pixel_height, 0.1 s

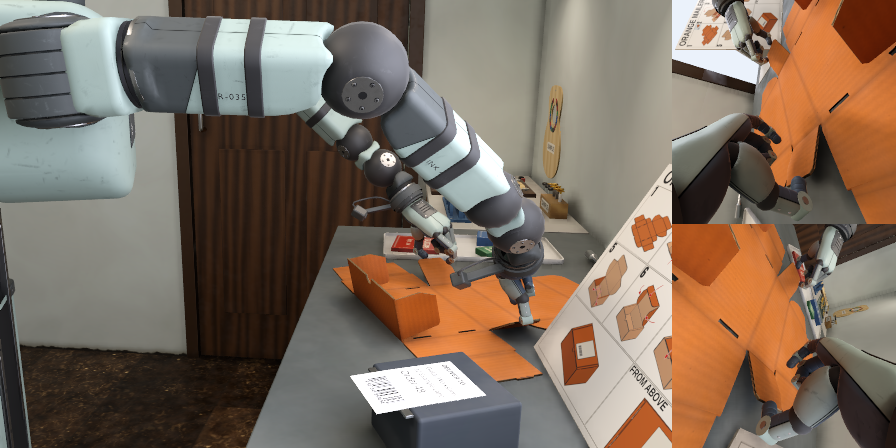R 270 354 871, 33 94 7, 4 -8 100, 31, tips 13 9 91, 13 69 91, 5 37 62, -8 34 56. L 189 356 1123, 29 95 12, -61 9 79, 31, tips 13 -9 91, 13 -69 92, 5 -36 62, -8 -34 55. Base. Camera 390, 0 25 97, 100 -1 0

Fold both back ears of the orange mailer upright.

R514306043489500502494t504505497i500500500m500500501r500500500 L439259041508500507494t503496498i500500500m500500500r500500499 B500500500
